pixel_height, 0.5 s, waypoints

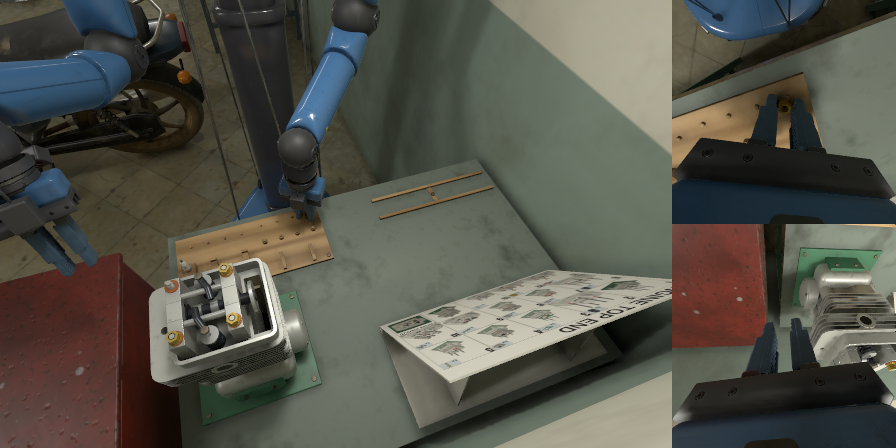R -367 439 222, 22 91 -36, 85 0 52, 20. L -72 698 484, 0 100 0, 98 0 -21, 20. Base. Camera 714, 0 84 54, 100 -1 0

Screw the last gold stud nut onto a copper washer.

R076259274 L304212020500500500488 B500500500
